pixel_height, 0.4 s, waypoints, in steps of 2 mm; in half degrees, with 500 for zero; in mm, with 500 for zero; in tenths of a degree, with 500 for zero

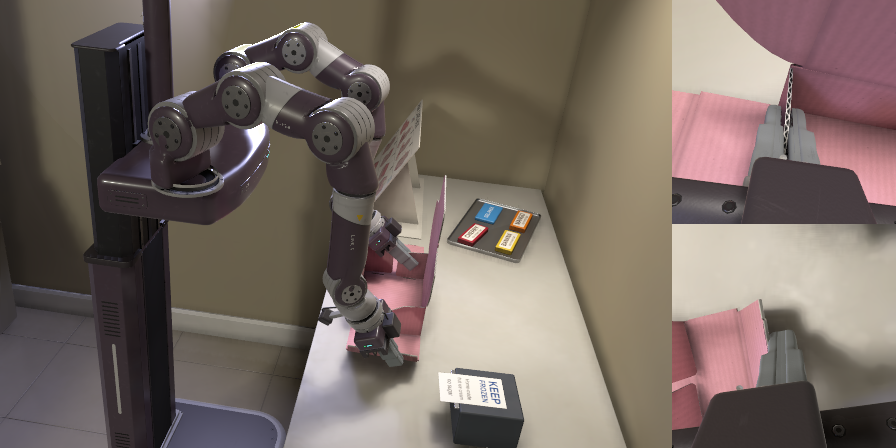R 176 816 1019, 50 85 18, -15 29 -95, 0. L 246 818 1390, 77 62 -11, -14 -1 -99, 7. Base. Camera 1667, 4 46 89, 100 -8 0

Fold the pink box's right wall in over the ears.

R399319452506499499540 L410264421501503499493 B500500500
